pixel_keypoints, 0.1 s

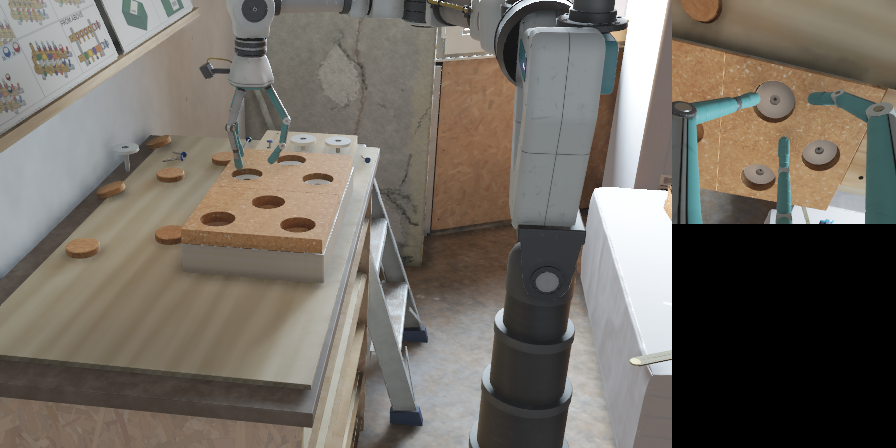R -167 -129 1611, -4 92 40, 43 -34 83, 66, tips 0 -40 200, 34 20 199, -34 20 199. Base. Camera 690, 1 -90 -43

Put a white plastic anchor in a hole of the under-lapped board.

R427297534413392534441375532t500499500i501501500m498501500 B500500500
